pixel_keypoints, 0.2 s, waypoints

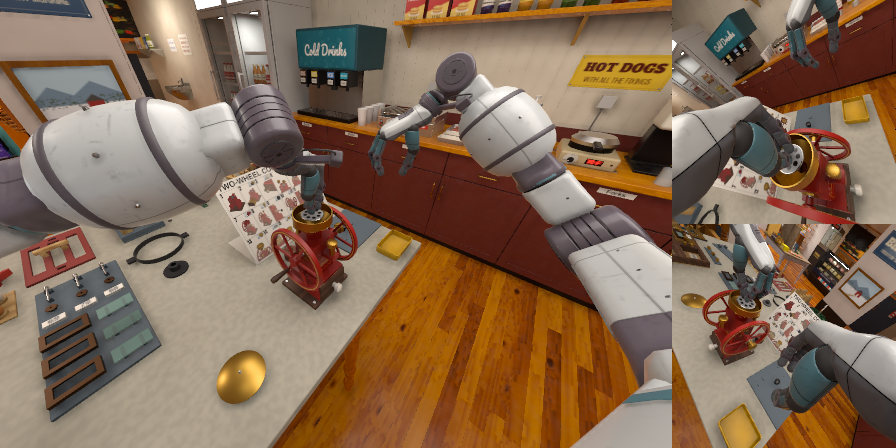R 163 -161 652, -1 79 61, -99 -9 11, 42, tips 22 27 153, 34 89 155, 9 90 155. L -59 -47 549, -1 73 68, -16 67 -73, 0, tips 22 -49 152, 33 -65 154, 8 -69 154. Base. Head -22 37. Camera 601, 0 -80 -61

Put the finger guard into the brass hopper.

R562351499564417500546415499t500499500m500501500 L473413520474482518476474517t501492497i499504498m500505498 B500500500
